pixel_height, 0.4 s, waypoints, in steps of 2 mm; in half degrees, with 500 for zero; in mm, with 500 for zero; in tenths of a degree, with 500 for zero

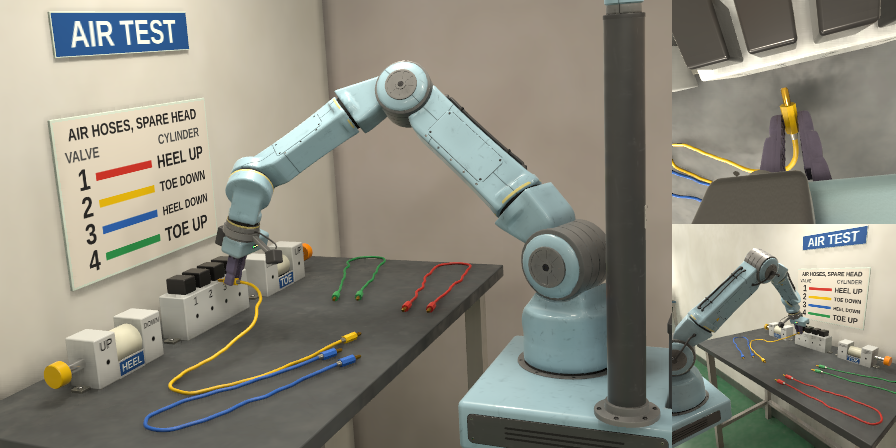R -231 419 1628, -30 94 13, 45 1 90, 13. Base. Camera 1346, -1 20 98, 100 7 0

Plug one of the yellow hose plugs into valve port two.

R231288452500500500487 B500500500
